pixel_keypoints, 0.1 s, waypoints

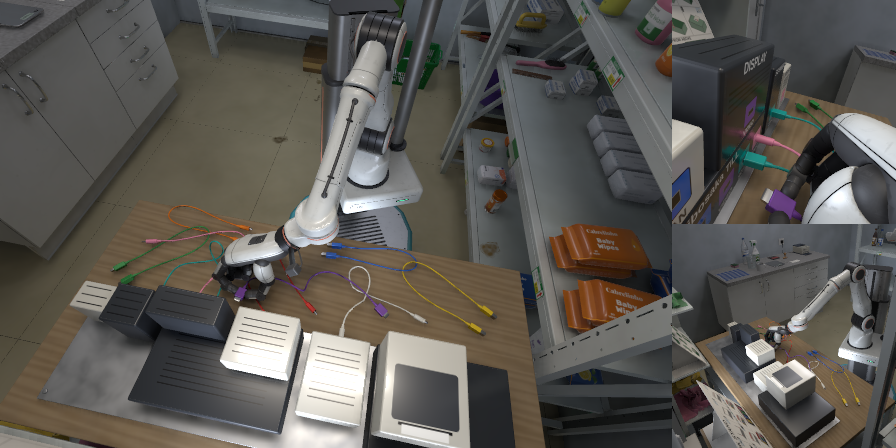R -235 174 819, -25 81 52, -96 -29 -2, 5, tips 26 47 155, 26 83 155, 9 64 89, -15 61 79, -31 60 72. Base. Camera 810, 5 -57 -82

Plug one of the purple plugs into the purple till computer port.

R419540511417597510410594511t502513495i502489495m500500500r500500500l501500500 B500501500
